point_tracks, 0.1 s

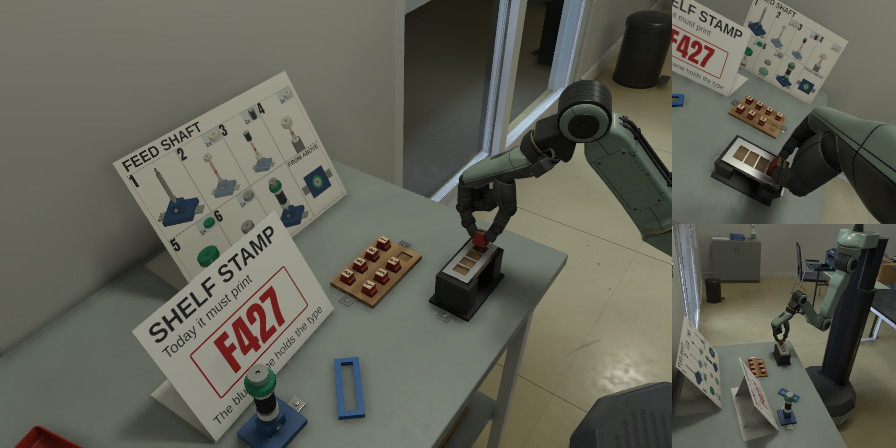R 254 10 954, 2 87 49, -75 -31 59, 4, tips 19 40 148, 22 72 149, 8 54 76, -14 52 68. Camera 749, -7 -77 -64
0: (489.1, 164.9, 0.895)
1: (487.5, 231.1, 0.947)
2: (475.1, 226.8, 0.961)
3: (0.019, 0.040, 0.148)
4: (0.022, 0.072, 0.149)
5: (0.008, 0.054, 0.076)
6: (-0.014, 0.052, 0.068)

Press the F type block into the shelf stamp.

0: (489.0, 165.2, 0.896)
1: (486.6, 231.0, 0.948)
2: (476.1, 227.4, 0.960)
3: (0.020, 0.051, 0.145)
4: (0.023, 0.064, 0.146)
